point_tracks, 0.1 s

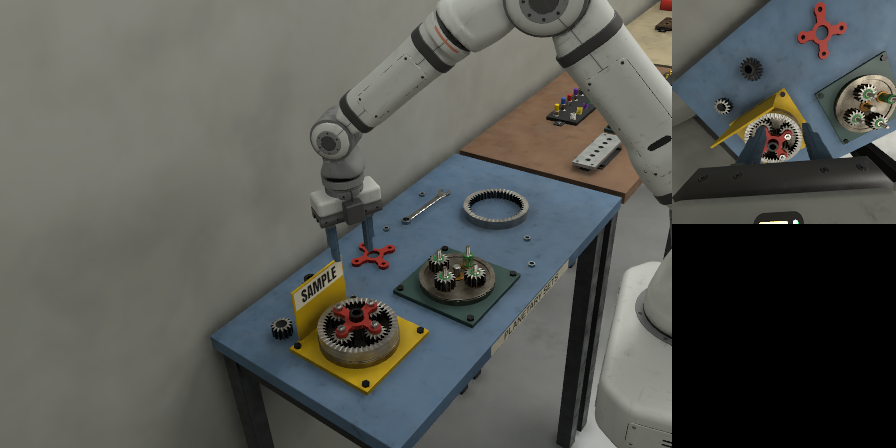R 28 43 1154, 12 83 54, 93 -29 24, 51. Base. Camera 814, -11 -83 -54
0: (343.4, 188.4, 1.090)
1: (332.3, 253.6, 1.146)
2: (369.7, 241.6, 1.163)
base: (0.000, 0.000, 0.000)

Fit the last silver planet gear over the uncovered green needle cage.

0: (306.3, 187.8, 1.077)
1: (299.4, 256.6, 1.125)
2: (331.7, 238.8, 1.159)
